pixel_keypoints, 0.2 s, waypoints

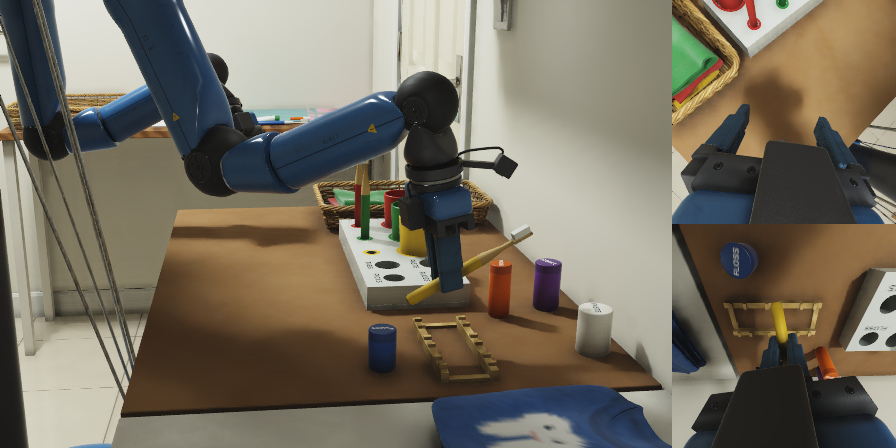R 139 68 1057, 15 94 31, -30 -26 92, 14. L -153 -85 1552, 40 90 -17, -71 18 -68, 94. Base. Camera 447, 0 -96 -27

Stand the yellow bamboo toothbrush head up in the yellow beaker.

R586438500611572509601562503 B500500500
